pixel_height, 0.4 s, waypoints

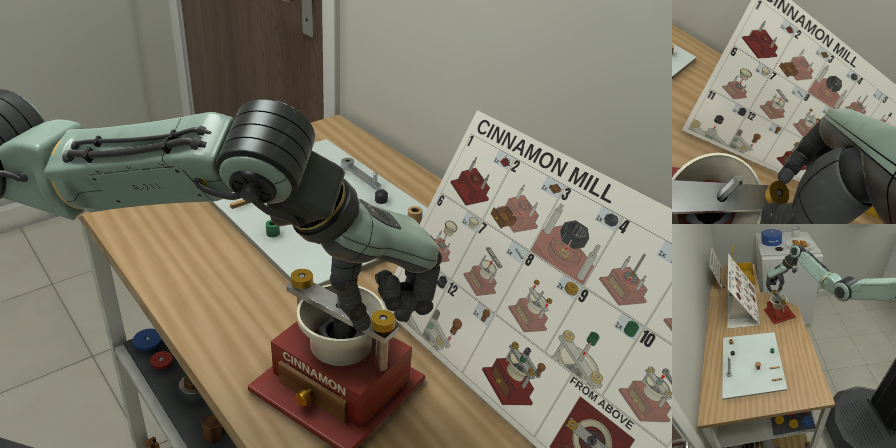R 47 520 608, 0 100 0, 94 1 35, 14, tips 22 35 149, 20 82 150, 8 54 85, -14 51 74. Base. Camera 668, 0 55 83, 100 0 0

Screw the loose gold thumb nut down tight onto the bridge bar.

R381313148500500500487t480510499i518491499m500500500r500500500 B500500500
